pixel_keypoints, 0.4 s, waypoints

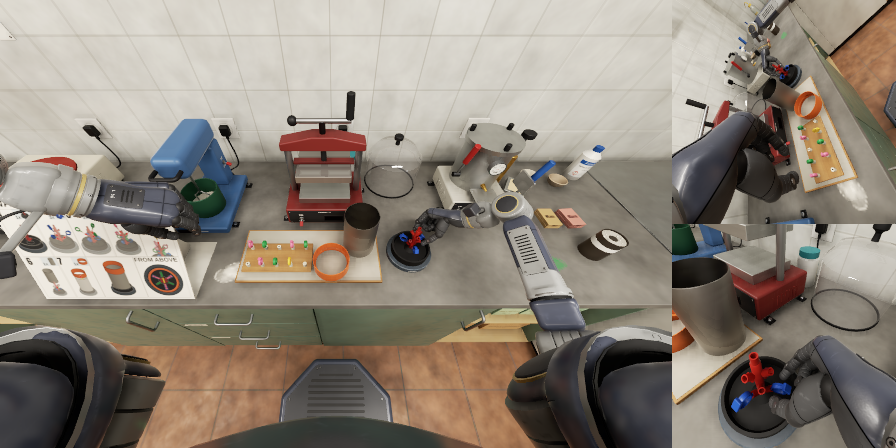R 259 40 688, -45 73 51, -41 -68 61, 13, tips 15 27 124, 15 66 125, 6 44 72, -10 42 63, -22 40 57. L -290 18 426, -5 39 92, -98 16 -12, 12, tips 15 -28 124, 15 -66 125, 7 -43 74, -10 -40 66, -21 -39 59. Base. Head 0 53. Camera 641, 0 -61 -80

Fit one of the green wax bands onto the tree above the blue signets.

R612469493589522490580507498t500500500i500500500m500500502r500499502l500500502 L299468500338515499359511501t500500500i500500500m500500499r500500500l500500499 E500500
